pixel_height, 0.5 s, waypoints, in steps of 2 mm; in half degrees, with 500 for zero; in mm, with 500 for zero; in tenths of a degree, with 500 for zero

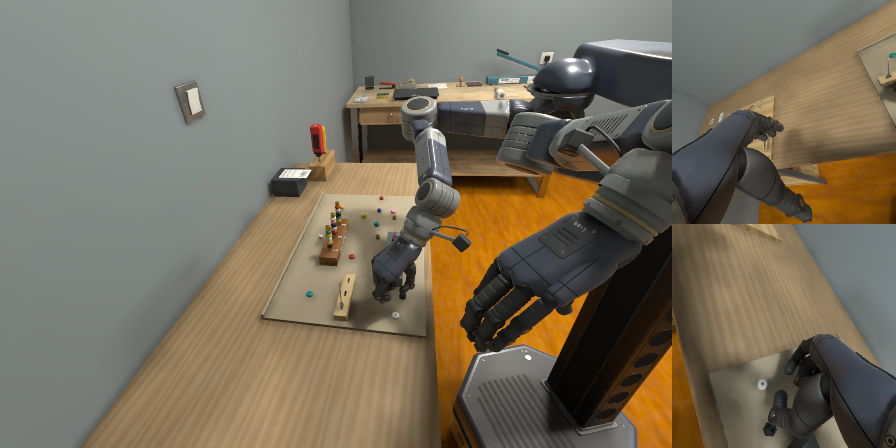R 87 541 513, 1 100 1, -88 1 -47, 12, tips 18 28 106, 17 66 108, 6 43 74, -10 40 66, -21 39 60. L 189 314 259, 0 100 0, 99 0 15, 96, tips 15 12 123, 21 -106 124, 4 -106 125, -13 -107 122, -28 -104 102. Base. Camera 1402, -4 55 84, 100 8 0

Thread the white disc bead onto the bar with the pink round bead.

R394310414499500501501t500500500i500500500m500500500r500500500l500500500 L517313544500500500500 B500500500
